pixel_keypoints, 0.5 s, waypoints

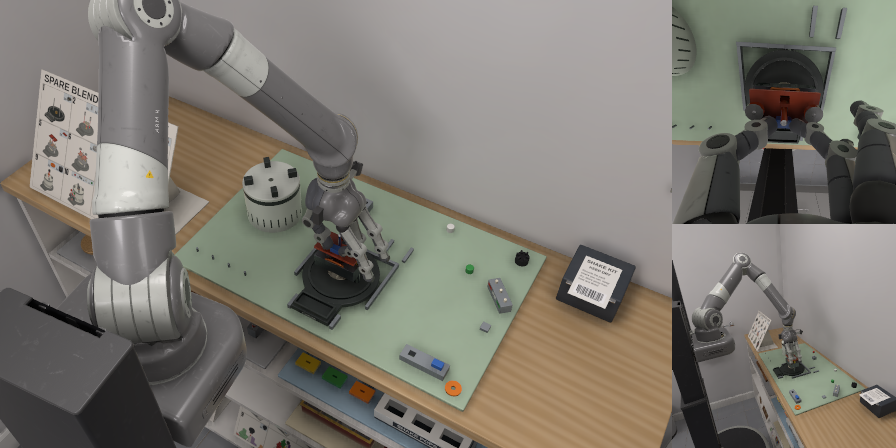R 0 42 1413, 2 68 73, 85 37 -38, 15, tips 0 -21 175, 30 95 176, 0 18 177, -30 95 177. Base. Camera 1197, -2 -68 -73

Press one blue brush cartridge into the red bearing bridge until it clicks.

R498466498491522499507534498t500497500i500501499m500502500r500500500
